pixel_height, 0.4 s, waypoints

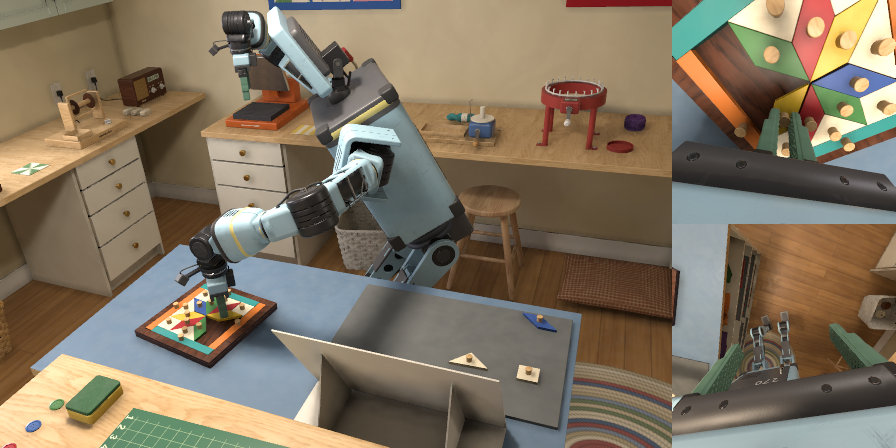R -326 524 1872, 0 100 0, -11 0 99, 110. L -372 930 1270, 0 100 1, -26 0 97, 13. Base. Camera 971, -4 48 88, 100 8 0

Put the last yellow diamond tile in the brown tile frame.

R246090448 L223310036500500500515 B500500500
